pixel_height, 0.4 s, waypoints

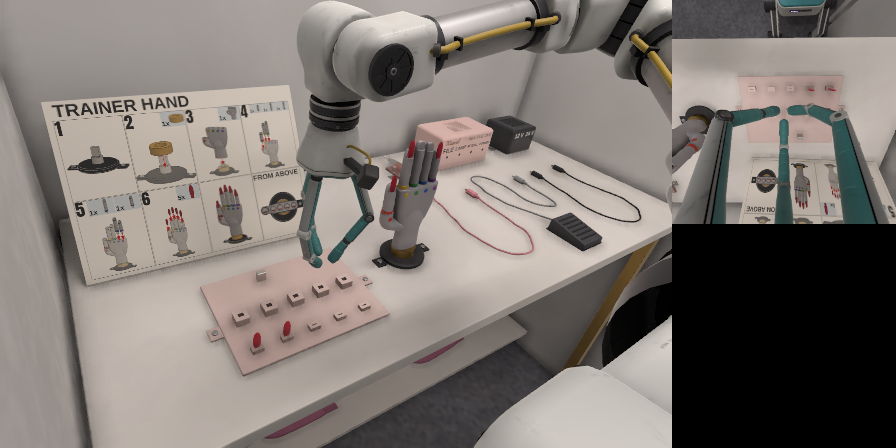R 14 390 489, 0 100 0, -100 0 -1, 14, tips 0 -14 200, 12 6 200, -12 7 199. Camera 525, 5 56 82, 100 -8 0

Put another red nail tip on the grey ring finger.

R288311067500499500501i500500500m499501500
